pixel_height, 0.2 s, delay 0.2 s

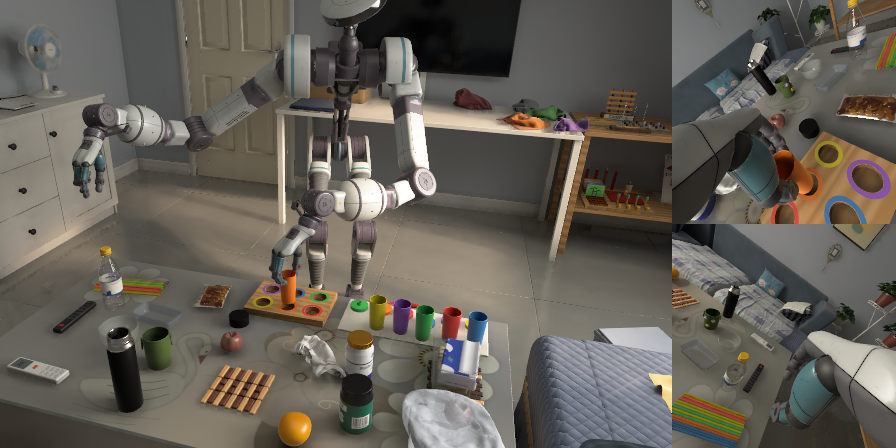R -778 612 1583, -1 100 -7, -20 -7 -98, 27, tips 21 25 153, 22 90 154, 9 54 93. L -131 826 1429, -1 100 -1, 64 1 77, 45, tips 22 -23 153, 30 -89 155, 6 -87 154. Camera 967, 1 41 91, 100 -3 0

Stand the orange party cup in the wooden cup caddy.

R091189354t500500500i500500500m500499500 L285280119500500500486t501490498i500507499m500503499
